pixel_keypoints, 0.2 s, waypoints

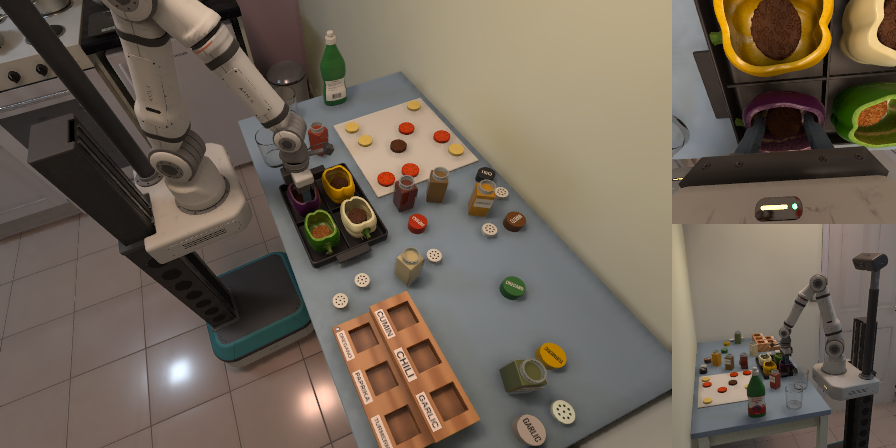R -92 -86 955, 6 56 83, 40 74 -54, 56. Base. Camera 787, -7 -56 -83

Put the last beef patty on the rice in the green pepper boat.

R459397471461431474470458473 B500500500
